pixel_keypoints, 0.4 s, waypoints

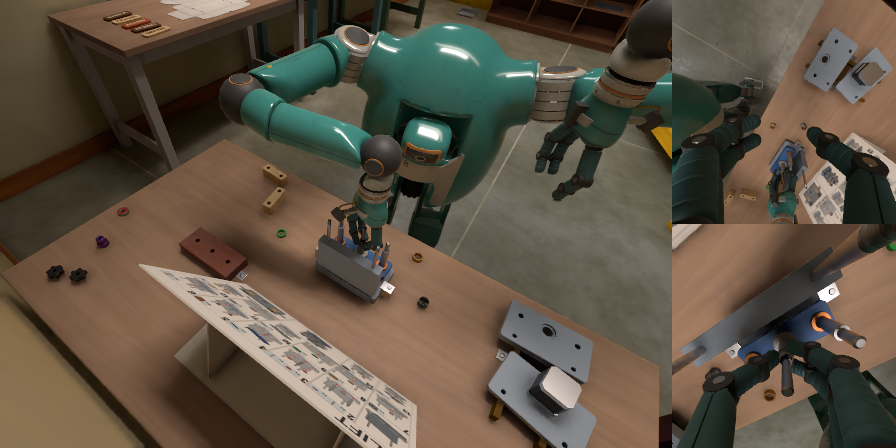R 62 38 736, -6 65 75, -45 -69 56, 5, tips 0 -12 144, 12 10 146, -12 10 146. L 370 -77 557, -6 65 76, -14 75 -65, 50, tips 0 34 146, 12 -33 147, -12 -33 146. Base. Camera 682, 6 -65 -75

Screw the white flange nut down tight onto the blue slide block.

R533470504524530506526521502t500513494i500490496m500491497 L762336500721450503710412497t500499500i500501499m500501500 B501500500
